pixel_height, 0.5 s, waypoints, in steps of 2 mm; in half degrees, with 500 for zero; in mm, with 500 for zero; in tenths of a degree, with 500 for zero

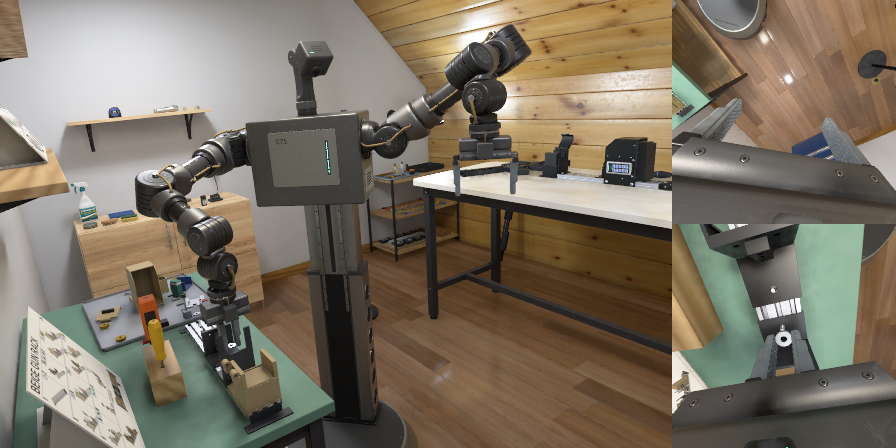R -319 577 1050, 1 100 1, 84 -1 55, 21. L 325 246 1064, 0 100 0, 97 0 -25, 110. Base. Camera 1527, -2 27 96, 100 9 0

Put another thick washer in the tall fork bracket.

R231347470499502501492 L484188641 B500500500
